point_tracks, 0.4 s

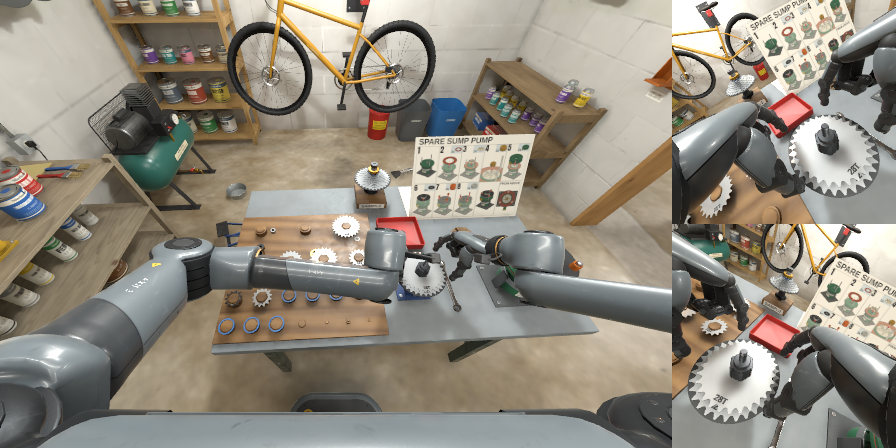R 298 100 645, -25 66 71, -9 -74 66, 50, tips 16 1 124, 28 91 125, 6 44 75, -13 40 66. L 170 98 645, 25 68 69, -15 73 -66, 50, tips 17 -1 123, 28 -91 125, 6 -44 75, -13 -40 67. Base. Head 0 50. Camera 707, 0 -64 -77
0: (475.3, 231.7, 0.560)
1: (451.0, 271.5, 0.621)
2: (440.7, 249.5, 0.668)
3: (0.016, 0.001, 0.124)
4: (0.028, 0.091, 0.125)
5: (0.006, 0.044, 0.075)
6: (-0.013, 0.040, 0.066)
10: (395.0, 230.1, 0.562)
11: (398.6, 270.5, 0.622)
12: (398.0, 248.9, 0.669)
13: (0.017, -0.001, 0.123)
14: (0.028, -0.091, 0.125)
15: (0.006, -0.044, 0.075)
16: (-0.013, -0.040, 0.067)
base: (0.000, 0.000, 0.000)
head: (-0.001, 0.880)

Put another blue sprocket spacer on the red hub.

0: (481.9, 222.1, 0.536)
1: (456.0, 264.5, 0.598)
2: (445.0, 242.3, 0.644)
3: (0.017, 0.002, 0.124)
10: (397.1, 223.1, 0.543)
11: (400.5, 262.3, 0.610)
12: (399.9, 246.4, 0.643)
13: (0.018, -0.016, 0.112)
14: (0.027, -0.078, 0.115)
head: (-0.003, 0.880)
